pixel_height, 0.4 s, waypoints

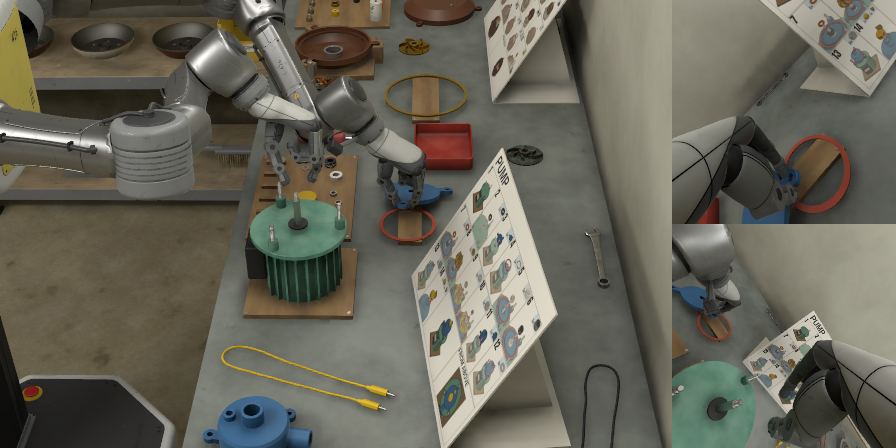R -103 1002 1504, 3 95 -31, 99 0 10, 15, tips 15 29 134, 16 72 135, 7 47 80, -11 43 71. L 80 1212 1719, 5 100 6, -96 3 28, 3, tips 16 -37 134, 17 -64 135, 7 -49 68, -11 -46 60. Base. Camera 1246, -2 59 81, 100 4 0

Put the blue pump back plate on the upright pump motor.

R297174244500500500499t500500499i500500500m500500499r500500501 L410153103501499500497t504462481i507536480m500501500r500501500 B500500500
